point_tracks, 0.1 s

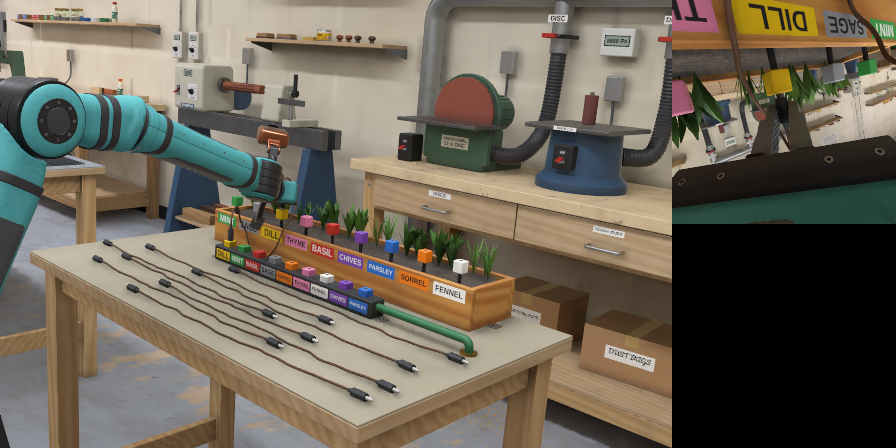R -130 -58 1856, 14 17 98, -98 -10 16, 13. Camera 505, 6 -97 -22
0: (270.4, 188.6, 1.739)
1: (287.8, 199.5, 1.853)
2: (274.8, 198.3, 1.858)

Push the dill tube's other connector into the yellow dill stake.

0: (270.4, 193.3, 1.740)
1: (285.2, 204.6, 1.856)
2: (277.2, 203.8, 1.859)
